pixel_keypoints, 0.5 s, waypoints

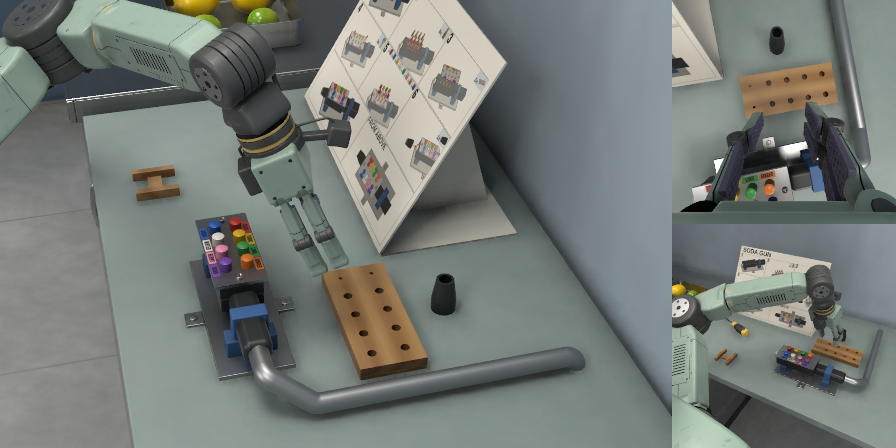R -15 21 1298, 38 76 53, 7 54 -84, 50. Camera 905, 0 -80 -60

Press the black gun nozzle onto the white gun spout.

R506501493551534506589568513
